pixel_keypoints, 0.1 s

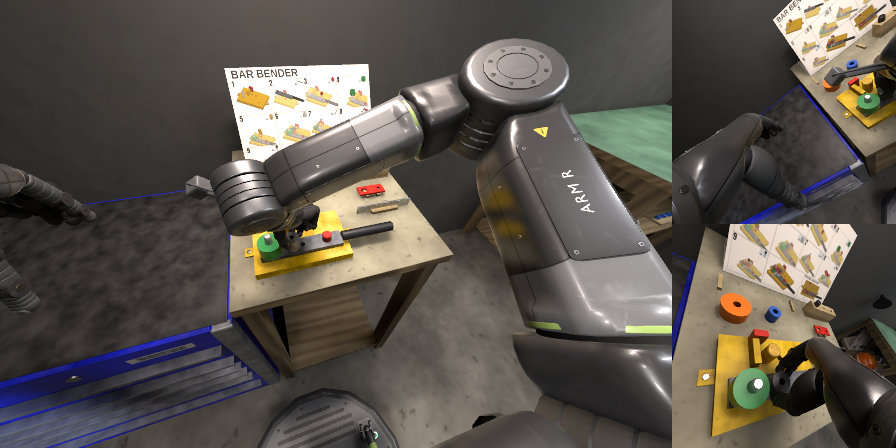R -93 28 478, -5 68 73, 31 -69 66, 25, tips 15 24 125, 24 64 126, 7 65 125, -10 43 56, -22 42 51. L -306 31 246, -3 68 74, 29 71 -64, 96, tips 15 13 123, 21 -106 124, 4 -106 125, -12 -107 121, -28 -103 103. Base. Head -17 40. Camera 434, 4 -68 -73

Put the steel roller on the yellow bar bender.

R449453501453527512458511491t501509498i499495499m500497499r500500500l500500500 L106391500t500500500i500500500m500500500r500501500l500499499 B500500500
